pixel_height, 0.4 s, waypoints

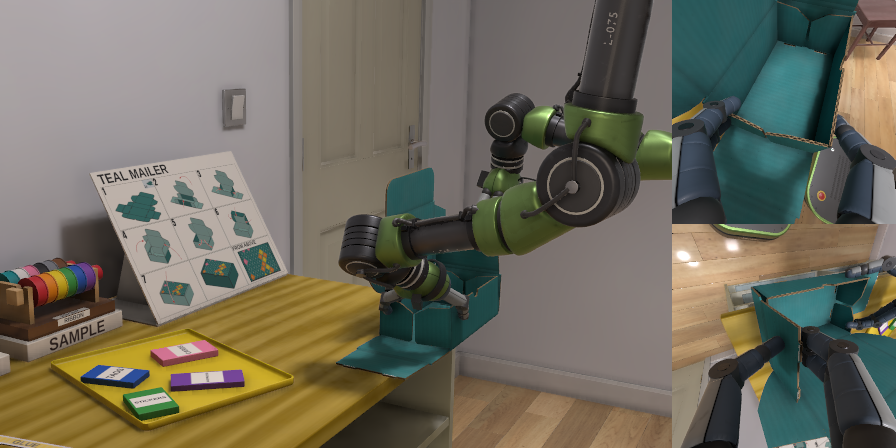R 273 340 1517, -33 90 -29, -45 -42 -79, 0, tips 0 -8 143, 12 9 145, -12 8 146. L 156 415 1350, 19 61 77, 96 5 -27, 103, tips 0 59 146, 12 -55 148, -12 -67 145. Base. Camera 478, 0 20 98, 100 -1 0

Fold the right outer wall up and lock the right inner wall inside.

R477239146479493513504t500497500i500503500m500503500 L427310057498501496485t500491501i500504501m500517503 B500500500
